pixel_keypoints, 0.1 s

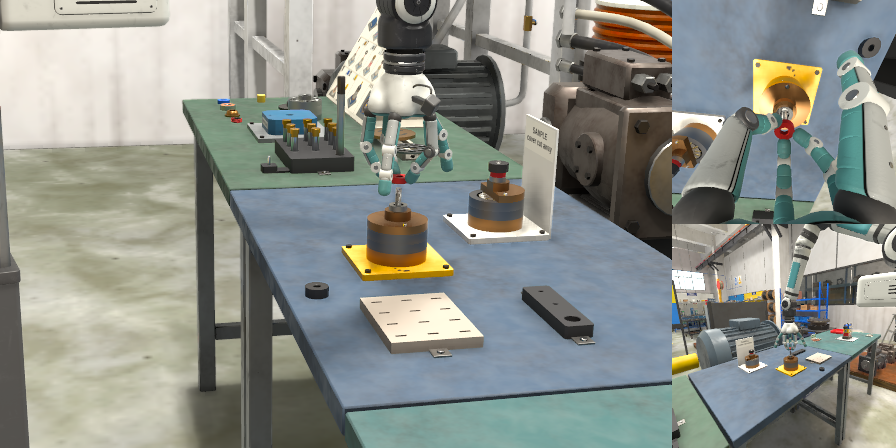R 94 -75 1649, -2 96 29, -83 -18 54, 21, tips 0 -18 146, 91 -30 145, 12 15 146, -11 16 146, -89 -29 145. Base. Camera 542, 2 -96 -29

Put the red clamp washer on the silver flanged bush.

R565306500569429502554424497t500507497i501500500m495495496r504494497l500500500 B500500500
